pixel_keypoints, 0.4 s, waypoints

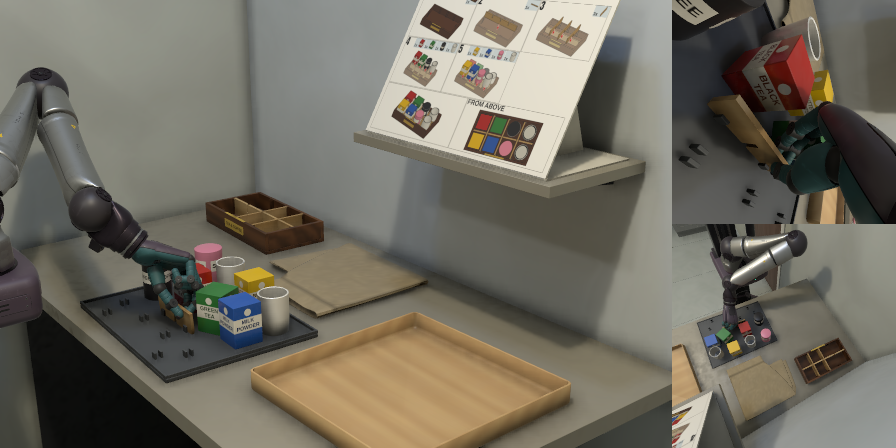R -268 151 1693, 32 94 -15, 82 -19 53, 1, tips 15 37 124, 24 54 126, 6 53 125, -9 40 61, -20 38 54. Base. Camera 717, -2 -95 -32

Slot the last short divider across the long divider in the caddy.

R318456490337552493345548492t502518493i498490496m499491495r500500500l501500500 B500500500
